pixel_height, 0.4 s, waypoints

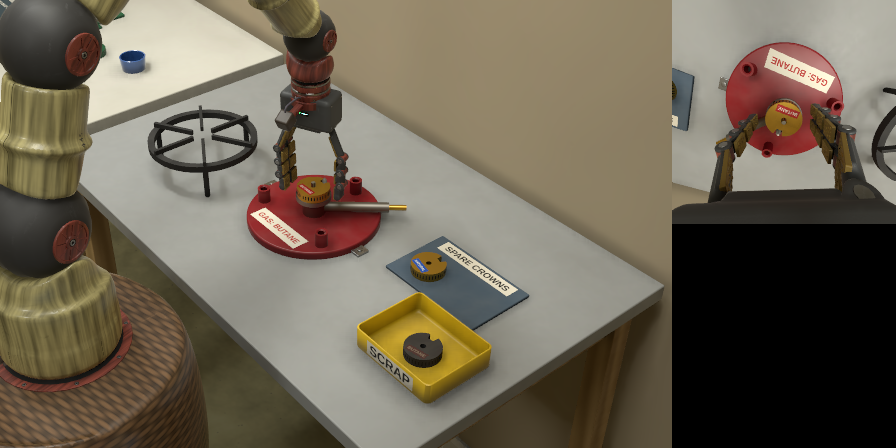R -41 968 1419, 0 100 0, -89 1 45, 85. Camera 1043, 0 60 80, 100 0 0

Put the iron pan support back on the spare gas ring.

R308163111500502500500
